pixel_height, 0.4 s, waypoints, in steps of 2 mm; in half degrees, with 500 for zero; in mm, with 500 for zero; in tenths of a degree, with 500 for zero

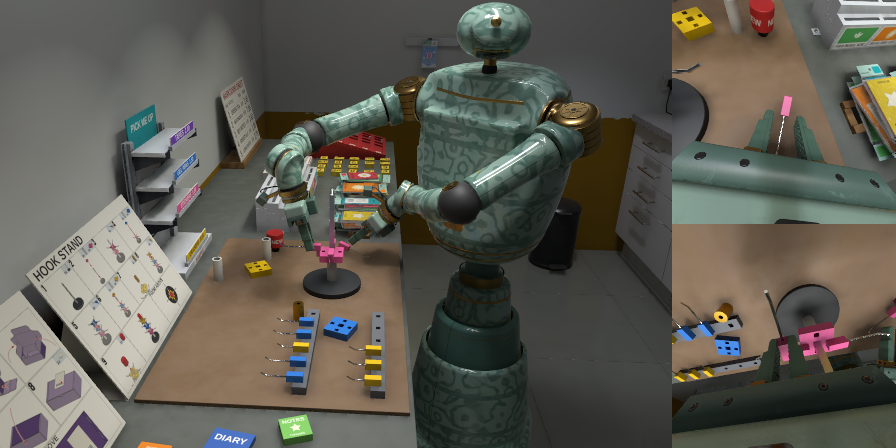R -61 601 1329, 26 96 -2, 6 0 100, 13. L 61 683 1556, -64 70 32, 46 2 89, 30. Base. Camera 1549, 0 38 92, 100 0 0

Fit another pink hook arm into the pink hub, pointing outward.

R313237473501500501487 L349243420501499498500 B500500500
